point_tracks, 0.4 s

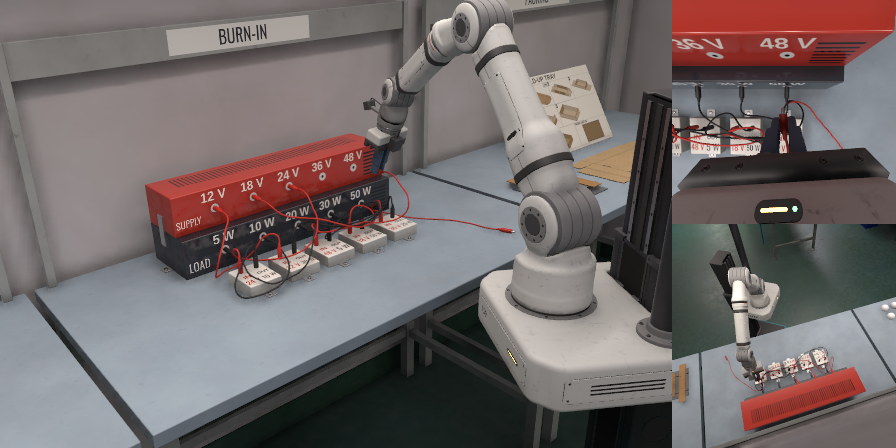R 111 -149 1721, -20 79 59, 71 -30 63, 11. Base. Camera 708, -4 -92 -39
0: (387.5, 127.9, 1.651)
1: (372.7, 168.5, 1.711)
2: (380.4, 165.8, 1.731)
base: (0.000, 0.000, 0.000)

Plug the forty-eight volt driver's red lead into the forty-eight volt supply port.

0: (373.5, 129.5, 1.696)
1: (360.8, 167.4, 1.764)
2: (366.2, 165.8, 1.776)
